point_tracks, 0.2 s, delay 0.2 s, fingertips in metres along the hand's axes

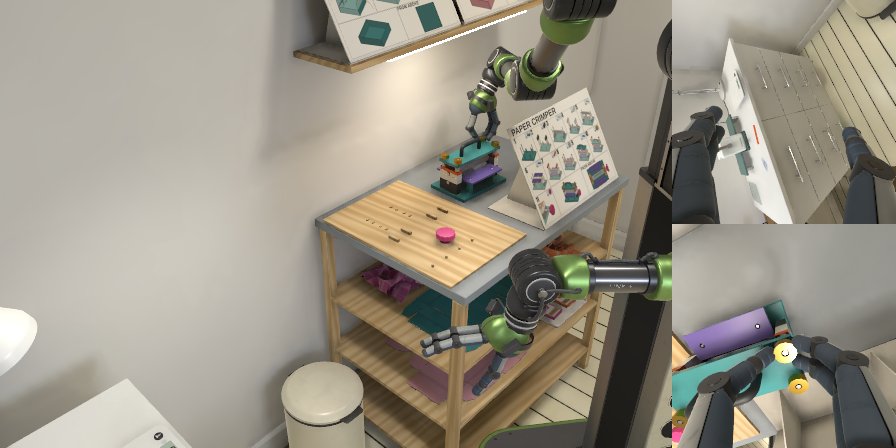R 463 -277 2043, 10 84 53, 90 -31 31, 17, tips 0 -18 145, 12 17 146, -12 16 146. L 218 264 1184, -73 59 35, 69 61 39, 126, tips 0 75 145, 12 -74 147, -12 -74 147. Base. Camera 996, -6 -85 -52
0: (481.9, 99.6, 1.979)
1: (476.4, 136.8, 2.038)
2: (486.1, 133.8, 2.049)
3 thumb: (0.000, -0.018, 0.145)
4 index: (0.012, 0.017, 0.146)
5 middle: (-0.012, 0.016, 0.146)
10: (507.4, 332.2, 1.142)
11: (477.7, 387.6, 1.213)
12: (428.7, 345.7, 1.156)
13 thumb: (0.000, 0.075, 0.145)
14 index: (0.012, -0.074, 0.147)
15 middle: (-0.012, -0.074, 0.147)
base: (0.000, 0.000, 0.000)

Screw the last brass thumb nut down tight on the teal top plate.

0: (481.9, 98.6, 1.984)
1: (478.0, 134.4, 2.050)
2: (484.1, 135.4, 2.039)
3 thumb: (0.000, -0.003, 0.139)
4 index: (0.012, 0.006, 0.143)
5 middle: (-0.012, 0.007, 0.142)
10: (507.3, 332.2, 1.143)
11: (477.5, 387.5, 1.213)
12: (428.5, 345.5, 1.156)
